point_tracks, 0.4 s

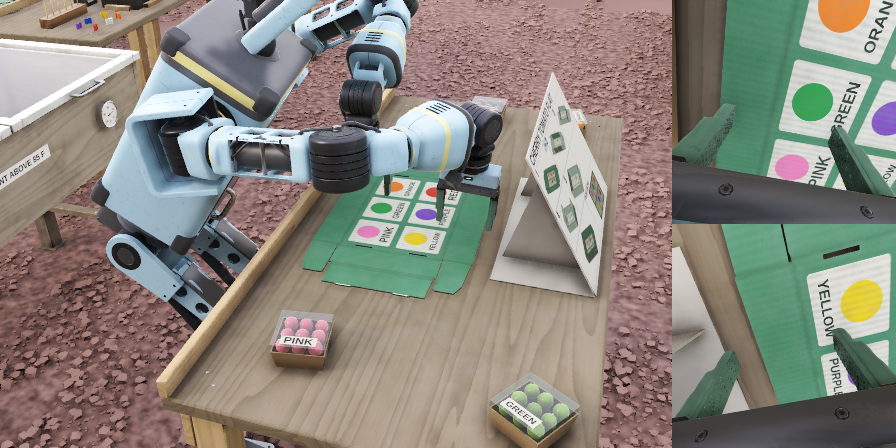R 257 -10 1458, -2 84 55, -94 -20 27, 89. L 64 -82 1590, 6 85 53, 94 13 -31, 90. Base. Camera 1636, -4 -85 -53
0: (470.5, 165.4, 1.392)
1: (490.6, 223.3, 1.443)
2: (436.8, 212.8, 1.473)
10: (362.2, 135.3, 1.526)
11: (388.7, 188.1, 1.573)
12: (340.6, 182.5, 1.607)
base: (0.000, 0.000, 0.000)

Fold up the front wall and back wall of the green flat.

0: (471.5, 165.6, 1.392)
1: (492.1, 223.5, 1.443)
2: (438.1, 213.3, 1.473)
10: (332.1, 147.6, 1.480)
11: (361.0, 201.5, 1.525)
12: (312.1, 196.1, 1.560)
